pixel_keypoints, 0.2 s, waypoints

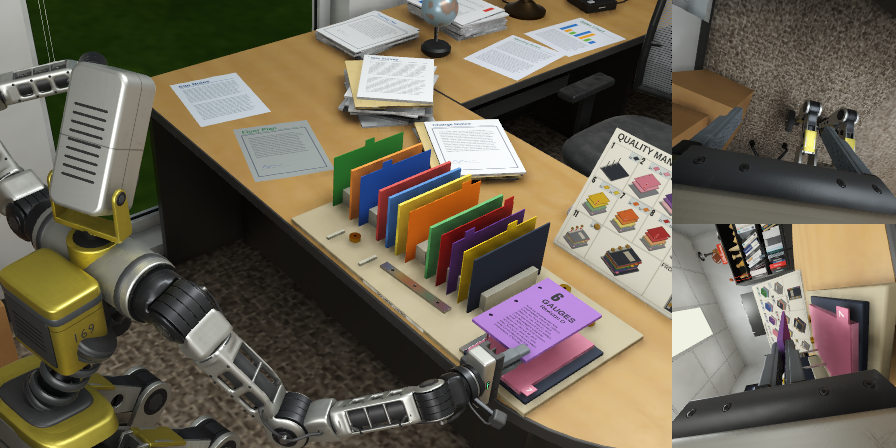R 343 240 1603, 82 -32 47, -3 81 59, 6. L -527 -165 1989, -2 81 59, 76 40 -51, 110. Base. Camera 1972, 2 -81 -59

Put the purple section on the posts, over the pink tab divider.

R635733501684687502682699500 L264323500 B500500500
